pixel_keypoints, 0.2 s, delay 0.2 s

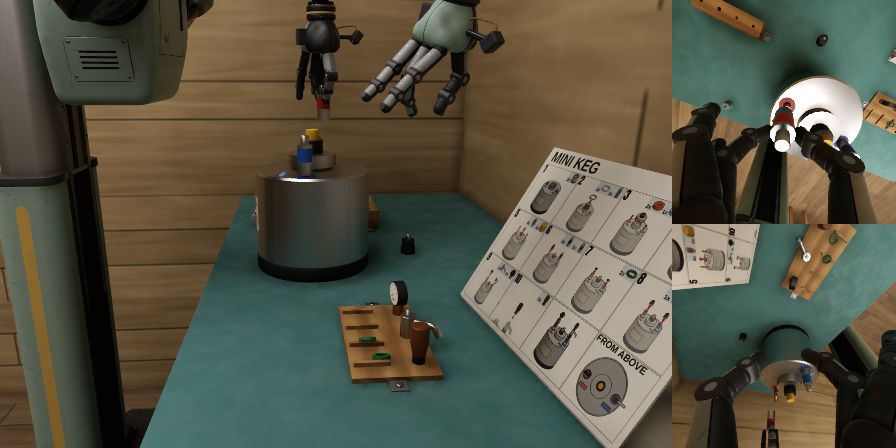R 136 -177 791, -19 84 50, -81 16 -57, 39, tips 0 -29 145, 23 102 129, 0 27 147, -23 100 131. L -29 -273 1123, 1 95 30, 40 27 -87, 20, tips 0 19 144, 23 -78 145, 0 -19 146, -23 -77 145. Base. Camera 388, 0 -96 -28

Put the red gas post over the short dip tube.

R613197500602320499576322502t500500500i500500500m500500500r500503497 L480229495484319501479319490t500477489i500500500m500535481r500499500 B500500500
